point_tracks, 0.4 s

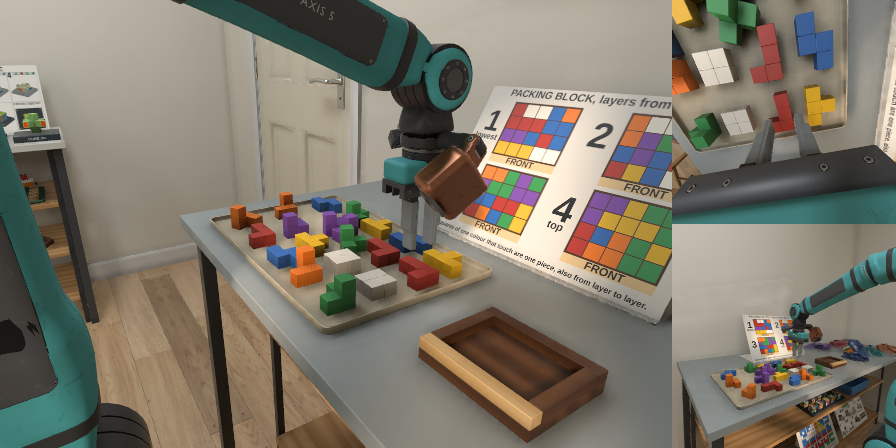R 123 20 660, 0 94 35, 84 -19 51, 29. Camera 321, 0 -94 -35
0: (423.9, 156.1, 0.618)
1: (406.0, 240.1, 0.648)
2: (430.6, 233.2, 0.672)

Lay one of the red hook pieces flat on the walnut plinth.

0: (421.6, 185.9, 0.634)
1: (404.2, 266.4, 0.664)
2: (428.2, 258.7, 0.688)
